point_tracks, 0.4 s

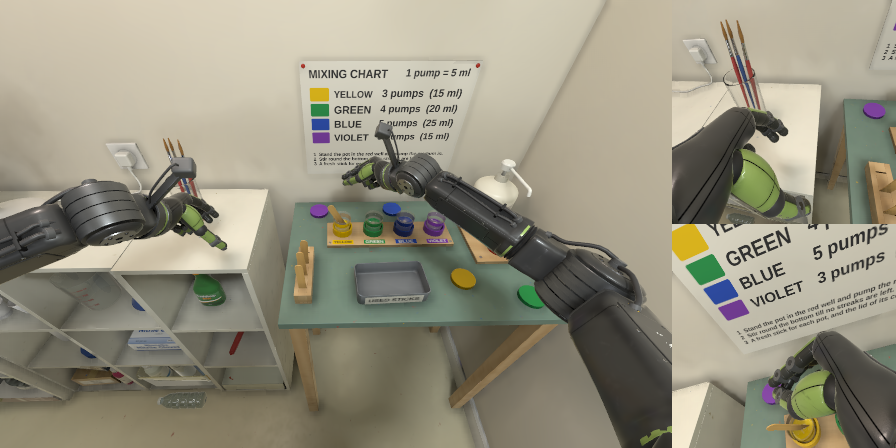R 30 -112 691, -78 26 57, 34 -58 74, 0, tips 14 41 123, 25 51 126, 6 53 125, -10 41 61, -21 40 55. L -245 11 549, 40 49 78, 51 59 -63, 80, tips 15 1 124, 24 -94 125, 6 -94 125, -10 -40 66, -21 -39 60. Base. Head 0 43. Camera 578, 0 -73 -68
0: (389.0, 160.7, 0.623)
1: (345.7, 181.0, 0.684)
2: (348.1, 177.3, 0.699)
3: (0.014, 0.041, 0.123)
4: (0.025, 0.051, 0.126)
5: (0.006, 0.053, 0.125)
6: (-0.010, 0.041, 0.061)
7: (-0.021, 0.040, 0.055)
10: (160.6, 194.8, 0.456)
11: (219.9, 244.1, 0.518)
12: (208.8, 214.4, 0.580)
13: (0.015, 0.001, 0.124)
14: (0.024, -0.094, 0.125)
15: (0.006, -0.094, 0.125)
16: (-0.010, -0.040, 0.066)
17: (-0.021, -0.039, 0.060)
base: (0.000, 0.000, 0.000)
head: (0.001, 0.750)

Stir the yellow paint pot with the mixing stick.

0: (383.0, 159.8, 0.640)
1: (343.4, 190.2, 0.685)
2: (345.2, 180.7, 0.717)
3: (0.014, 0.027, 0.124)
4: (0.024, 0.066, 0.126)
5: (0.006, 0.065, 0.125)
6: (-0.010, 0.041, 0.064)
7: (-0.022, 0.040, 0.058)
17: (-0.021, -0.039, 0.059)
